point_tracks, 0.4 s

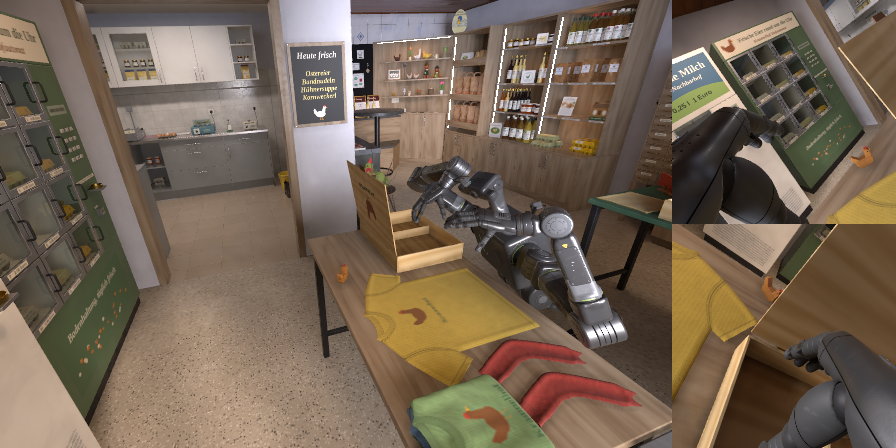R 380 -23 1267, 6 90 42, -99 10 -8, 96, tips 15 -12 123, 21 106 124, 4 106 125, -13 107 122, -28 104 102. L 373 33 917, -52 58 63, 75 66 1, 96, tips 15 12 123, 21 -106 124, 4 -106 125, -13 -107 122, -28 -104 102. Base. Camera 1543, -6 -91 -42
0: (431.4, 189.0, 1.216)
1: (443.2, 215.9, 1.271)
2: (415.3, 218.8, 1.263)
3: (0.015, -0.012, 0.123)
4: (0.021, 0.106, 0.124)
5: (0.004, 0.106, 0.125)
6: (-0.013, 0.107, 0.122)
7: (-0.028, 0.104, 0.102)
10: (497.5, 209.2, 0.842)
11: (477.8, 247.4, 0.918)
12: (448.0, 221.2, 0.917)
13: (0.015, 0.012, 0.123)
14: (0.021, -0.106, 0.124)
15: (0.004, -0.106, 0.125)
16: (-0.013, -0.107, 0.122)
17: (-0.028, -0.104, 0.102)
base: (0.000, 0.000, 0.000)

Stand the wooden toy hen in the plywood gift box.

0: (431.5, 189.1, 1.216)
1: (443.3, 215.9, 1.271)
2: (415.4, 218.8, 1.263)
10: (447.4, 216.4, 0.892)
11: (440.8, 251.8, 0.970)
12: (408.3, 232.1, 0.977)
